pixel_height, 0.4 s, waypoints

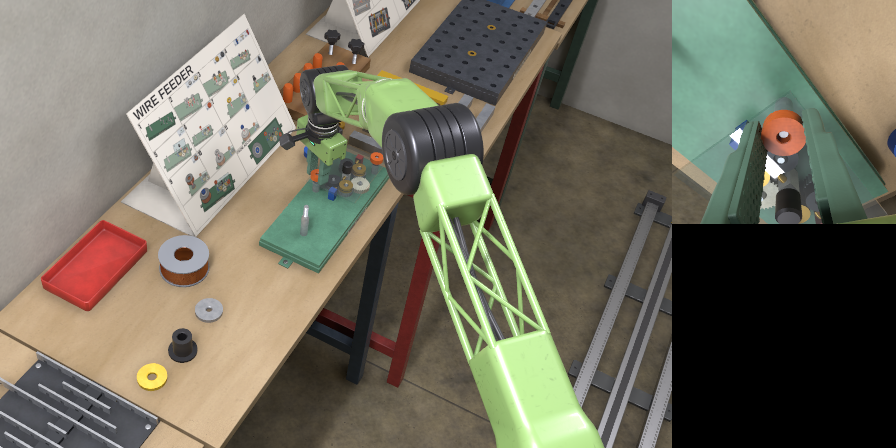R 79 1292 1365, 0 100 0, -63 0 78, 28. Base. Camera 1352, 7 72 69, 100 -9 0

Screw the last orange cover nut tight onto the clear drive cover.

R316177060500533500490 B500500500
